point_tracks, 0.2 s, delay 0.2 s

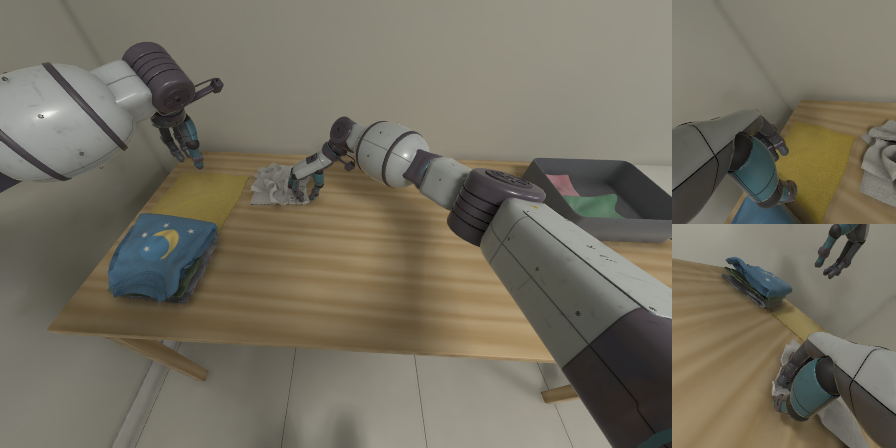R -101 -98 871, -11 66 75, -99 -1 -13, 15, tips 22 41 153, 30 76 155, 6 77 155. L -386 -178 673, 0 66 75, 77 48 -42, 44, tips 21 -26 153, 30 -90 155, 6 -91 154. Base. Head 0 49. Camera 1395, 0 -66 -75
0: (306.5, 165.9, 0.782)
1: (310.8, 194.8, 0.874)
2: (300.5, 194.5, 0.869)
3: (0.022, 0.041, 0.153)
4: (0.030, 0.076, 0.155)
5: (0.006, 0.077, 0.155)
10: (168.0, 111.5, 0.583)
11: (196.6, 160.8, 0.659)
12: (183.9, 151.8, 0.687)
13: (0.021, -0.026, 0.153)
14: (0.030, -0.090, 0.155)
15: (0.006, -0.091, 0.154)
base: (0.000, 0.000, 0.000)
head: (-0.001, 0.851)

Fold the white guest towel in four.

0: (306.1, 166.4, 0.783)
1: (308.4, 195.2, 0.874)
2: (302.3, 195.0, 0.871)
3: (0.022, 0.048, 0.153)
4: (0.030, 0.067, 0.155)
5: (0.006, 0.068, 0.155)
10: (168.0, 111.5, 0.583)
11: (196.7, 160.8, 0.659)
12: (184.0, 151.8, 0.687)
15: (0.006, -0.090, 0.154)
